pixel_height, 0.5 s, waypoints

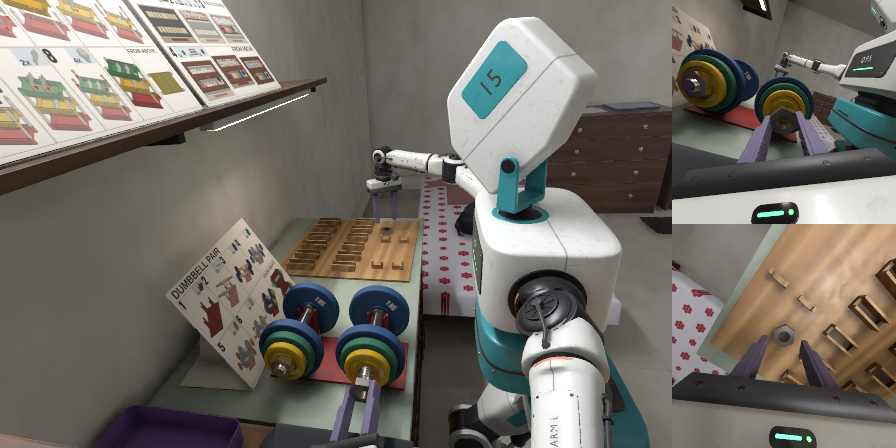R 140 618 1449, 0 100 0, -96 0 -28, 60. L -9 598 558, 23 0 97, 87 -45 -20, 44. Base. Camera 695, -4 40 92, 99 10 0

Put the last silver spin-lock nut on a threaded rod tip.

R386229024500499500500 L361391097500500500486 B500500500
